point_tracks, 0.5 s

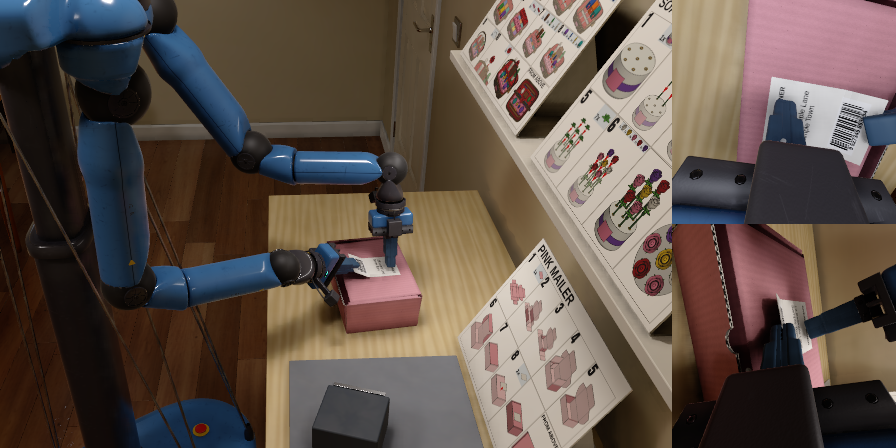R 36 94 1609, 66 1 75, 47 -78 -40, 0. L 127 86 1631, 2 94 35, -98 8 -16, 0. Base. Camera 1049, 1 -84 -54
0: (315.0, 265.5, 1.519)
1: (348.3, 267.1, 1.613)
2: (352.5, 260.5, 1.605)
10: (389.6, 211.3, 1.589)
11: (385.1, 259.9, 1.629)
12: (393.4, 259.1, 1.633)
base: (0.000, 0.000, 0.000)

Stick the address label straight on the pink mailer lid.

0: (314.7, 264.0, 1.517)
1: (346.6, 268.3, 1.614)
2: (353.9, 256.7, 1.600)
10: (389.5, 215.5, 1.592)
11: (384.9, 264.0, 1.632)
12: (393.4, 263.2, 1.636)
